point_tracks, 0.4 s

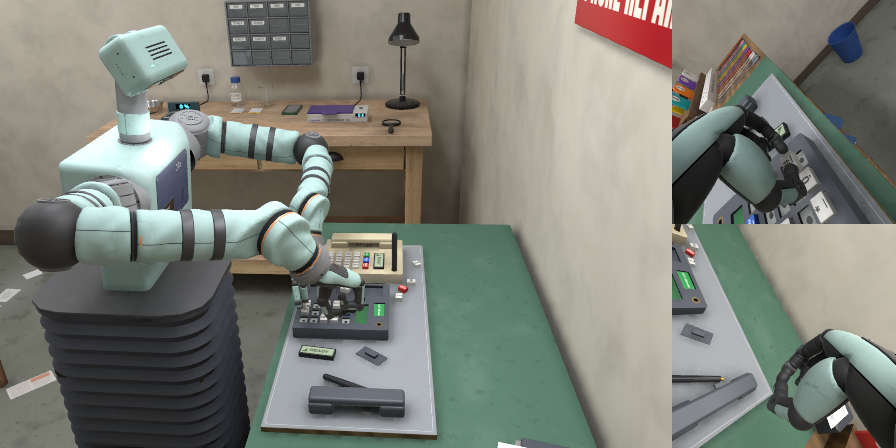R 12 150 942, 3 90 43, 94 -17 29, 0, tips 14 33 90, 17 43 91, 6 37 57. L -71 169 1245, 3 90 44, 7 -44 90, 8, tips 15 -24 90, 15 -52 92, 6 -37 53. Base. Camera 756, -3 -90 -43
0: (340.0, 250.8, 0.890)
1: (336.4, 318.1, 0.939)
2: (348.1, 315.4, 0.945)
3: (0.014, 0.033, 0.090)
4: (0.017, 0.043, 0.091)
5: (0.006, 0.037, 0.057)
10: (298.2, 253.0, 1.192)
11: (302.3, 299.0, 1.257)
12: (300.7, 306.3, 1.232)
13: (0.015, -0.024, 0.090)
14: (0.015, -0.052, 0.092)
15: (0.006, -0.037, 0.053)
base: (0.000, 0.000, 0.000)

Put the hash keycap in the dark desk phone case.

0: (340.1, 250.2, 0.891)
1: (336.4, 317.5, 0.940)
2: (348.2, 314.8, 0.945)
3: (0.015, 0.034, 0.089)
4: (0.017, 0.041, 0.090)
5: (0.006, 0.036, 0.056)
10: (297.9, 262.9, 1.185)
11: (302.1, 310.0, 1.246)
12: (301.0, 315.4, 1.228)
13: (0.015, -0.030, 0.088)
14: (0.016, -0.046, 0.089)
